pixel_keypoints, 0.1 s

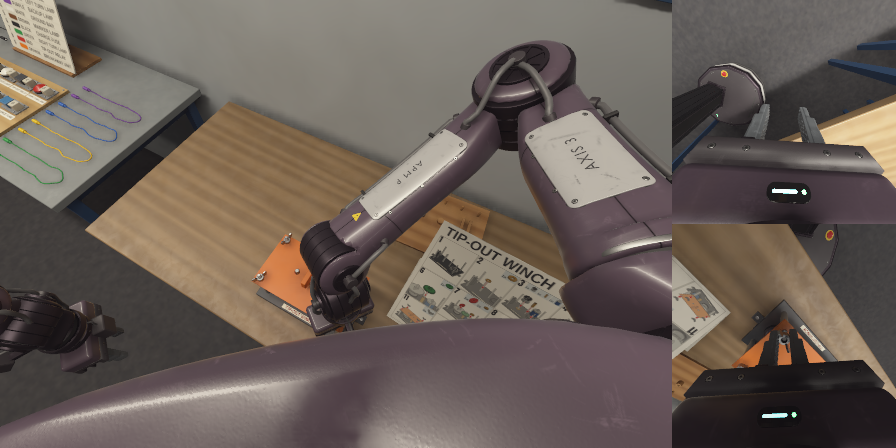R 7 201 608, -1 50 87, -92 34 -21, 15. L -451 247 612, 0 50 87, -48 -76 44, 41. Base. Head -10 60. Camera 1615, 0 -50 -87

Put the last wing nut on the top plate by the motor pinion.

R503623509507642505497647510 L238661500280656500285698500 B500500500
